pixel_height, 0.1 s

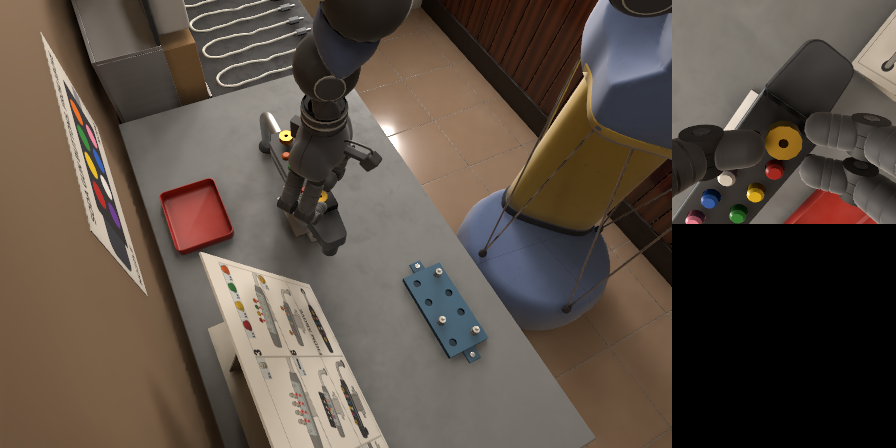R 8 608 404, 0 100 0, -53 0 -85, 23, tips 0 -24 158, 15 22 160, -15 22 160. Base. Camera 769, 5 86 50, 100 -6 0

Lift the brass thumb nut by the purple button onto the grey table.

R319195162500540500501t500500500i500500500m500500500 B500500500
